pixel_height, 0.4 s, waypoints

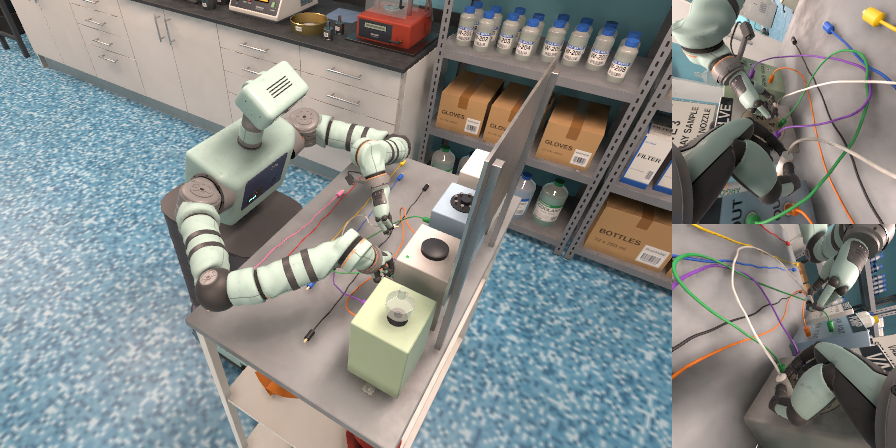R 136 810 663, 32 93 -19, 52 -1 85, 2, tips 15 31 89, 15 51 91, 5 38 53. L 155 779 816, 46 89 -3, 7 0 100, 3, tips 14 -28 91, 15 -49 91, 5 -38 53. Base. Camera 864, 1 68 73, 100 -1 0

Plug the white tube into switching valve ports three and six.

R389282054500500500498t501510495i502490495m500499501 L390228085500500500497t500494498i501505497m500500500 B500500500
